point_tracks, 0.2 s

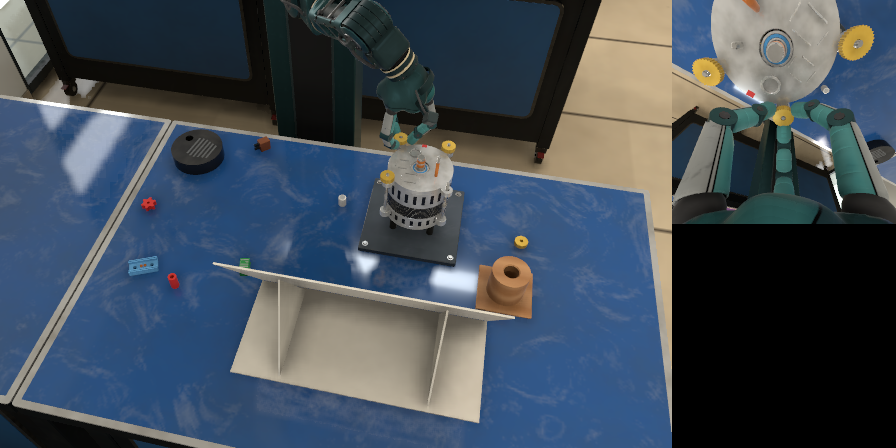R 121 -164 1162, 0 62 78, -99 -10 8, 21, tips 0 -20 151, 16 9 151, -16 9 151. Base. Camera 981, -1 -63 -78
0: (405.0, 84.7, 1.068)
1: (410.4, 136.7, 1.160)
2: (388.7, 134.7, 1.164)
3: (0.000, -0.020, 0.151)
4: (0.016, 0.009, 0.151)
5: (-0.016, 0.009, 0.151)
base: (0.000, 0.000, 0.000)

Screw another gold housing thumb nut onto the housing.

0: (404.6, 84.6, 1.068)
1: (405.6, 138.6, 1.157)
2: (393.7, 133.1, 1.167)
3: (0.000, -0.013, 0.149)
4: (0.008, 0.004, 0.147)
5: (-0.008, 0.004, 0.147)
